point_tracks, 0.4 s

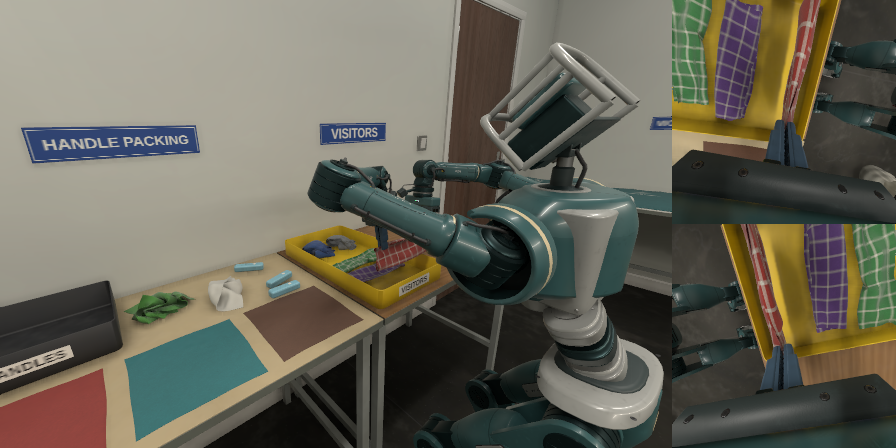R 281 27 1023, -4 98 18, -61 -17 77, 3. L 142 64 918, 16 93 32, 59 17 -79, 3. Base. Camera 1287, -2 -95 -30
0: (421.4, 195.6, 1.001)
1: (420.8, 231.6, 1.014)
2: (415.2, 230.3, 1.032)
10: (377.4, 206.4, 0.879)
11: (384.6, 244.8, 0.909)
12: (379.3, 243.1, 0.927)
base: (0.000, 0.000, 0.000)

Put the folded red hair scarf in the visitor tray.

0: (419.5, 208.3, 1.005)
1: (420.9, 244.2, 1.012)
2: (415.9, 243.3, 1.028)
10: (376.0, 220.9, 0.883)
11: (385.4, 259.3, 0.904)
12: (379.4, 257.6, 0.925)
